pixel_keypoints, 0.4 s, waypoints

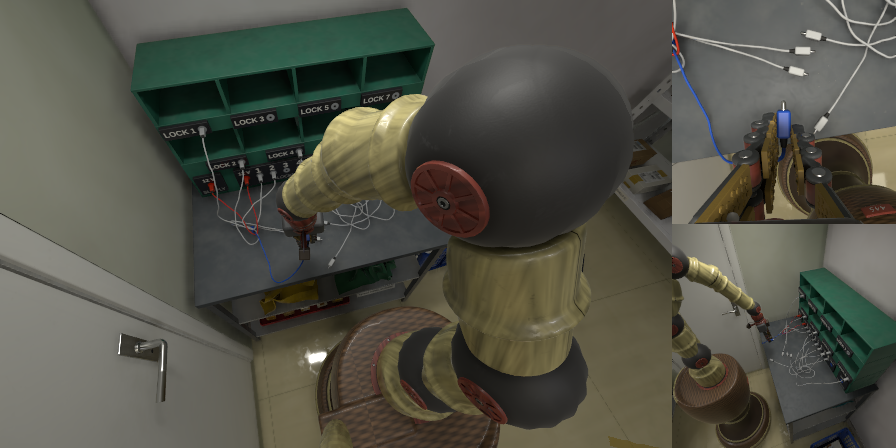R -79 42 815, -3 32 95, 99 -11 7, 12. Base. Camera 1698, 0 -50 -87

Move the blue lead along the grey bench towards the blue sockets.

R469506583472524573479528566 B500500500
